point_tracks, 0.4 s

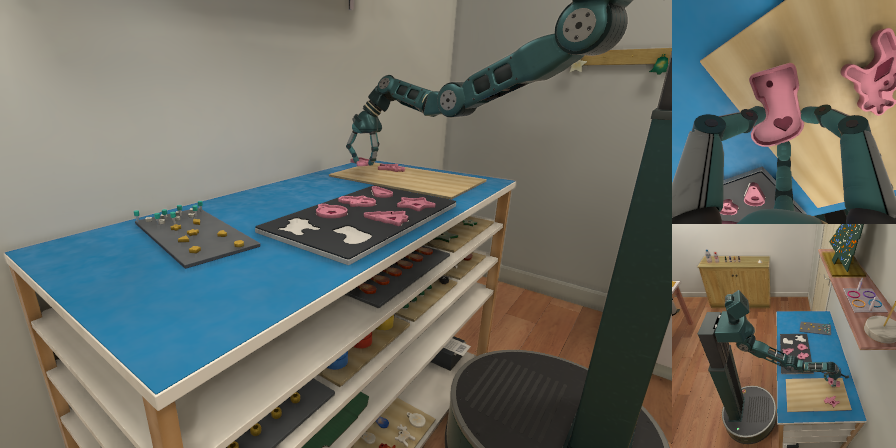R 104 -221 1389, 1 94 34, 99 4 -12, 47, tips 0 -33 152, 27 16 152, -27 16 152. Base. Camera 1115, -1 -94 -34
0: (366.2, 122.6, 1.349)
1: (355.8, 158.4, 1.393)
2: (375.3, 158.7, 1.385)
3: (0.000, -0.033, 0.152)
4: (0.027, 0.016, 0.152)
5: (-0.027, 0.016, 0.152)
base: (0.000, 0.000, 0.000)

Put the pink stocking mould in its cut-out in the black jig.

0: (363.5, 122.1, 1.332)
1: (354.2, 158.2, 1.376)
2: (369.6, 158.4, 1.378)
3: (0.000, -0.027, 0.151)
4: (0.021, 0.010, 0.150)
5: (-0.021, 0.011, 0.151)
